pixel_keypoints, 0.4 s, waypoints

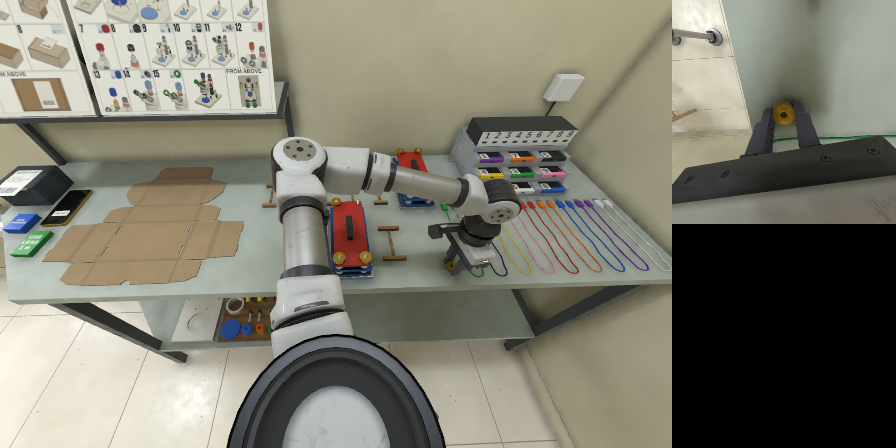R 292 103 631, -1 65 76, -20 -75 63, 25. Base. Head 0 50. Camera 567, 0 -64 -77

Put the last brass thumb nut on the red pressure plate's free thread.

R630504488615559495606542485 B500500500 E501500
